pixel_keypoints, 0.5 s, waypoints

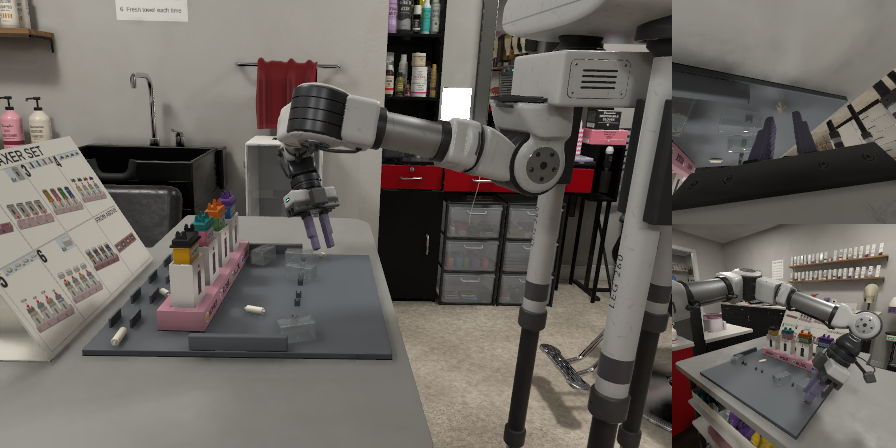R -29 42 1120, 26 94 -20, 85 -13 52, 24. Base. Camera 379, 2 -96 -26

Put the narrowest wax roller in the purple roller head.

R472461504482538510489536499
